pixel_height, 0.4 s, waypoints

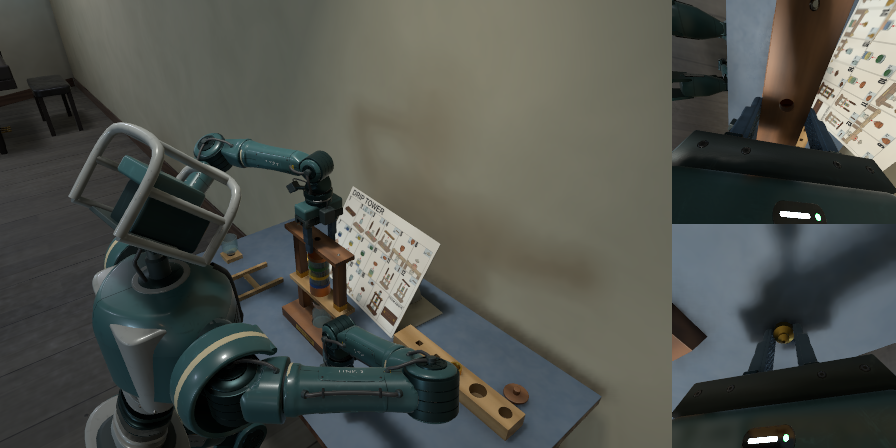R -12 908 708, -1 100 -1, 37 0 -93, 26. L -55 618 939, 0 100 0, 80 0 60, 58. Base. Camera 924, -1 51 86, 100 3 0

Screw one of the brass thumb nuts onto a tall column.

R340395015500500500474 L320244298499501500490 B500500500
